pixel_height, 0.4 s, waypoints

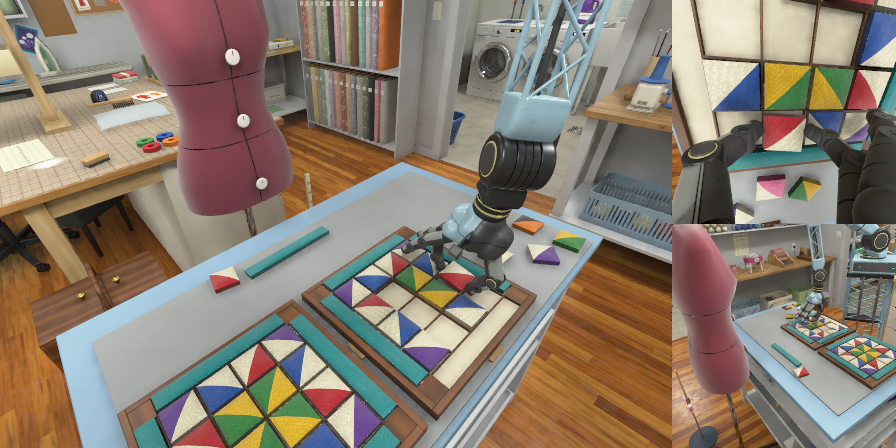R 226 512 516, -12 98 15, -66 -19 73, 52, tips 0 -39 176, 30 111 167, 0 37 178, -30 115 165. Base. Camera 563, -3 58 81, 100 5 0

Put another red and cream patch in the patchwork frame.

R456273050500500500497t500500500i500501500m500499500r500501499 B500500500
